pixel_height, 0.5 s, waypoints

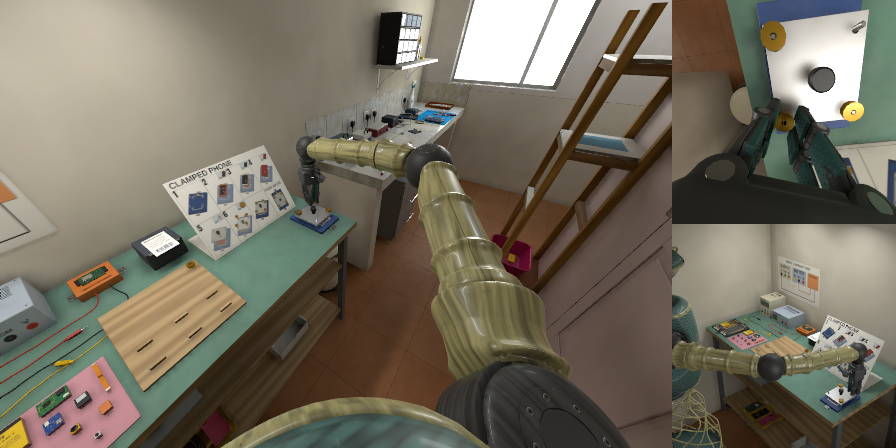R -109 566 889, 1 100 0, -85 1 -53, 22. Base. Camera 634, 0 62 78, 100 0 0

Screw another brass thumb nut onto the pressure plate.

R311200058500513500491 B500500500
